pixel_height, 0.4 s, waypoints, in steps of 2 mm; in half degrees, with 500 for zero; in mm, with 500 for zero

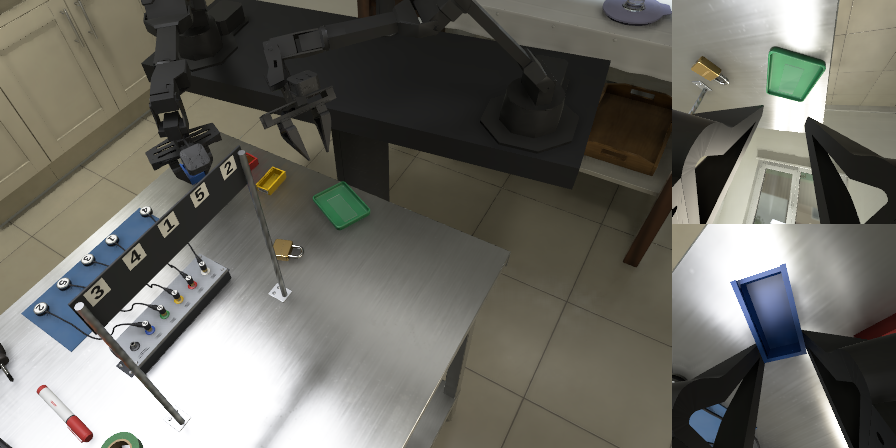R -374 787 816, 0 100 2, 85 -1 53, 34. L -100 697 774, 33 74 -58, 86 1 51, 40. Camera 1658, -7 76 64, 100 9 0

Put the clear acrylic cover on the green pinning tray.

R199179431499454502496 L316149480501500499500
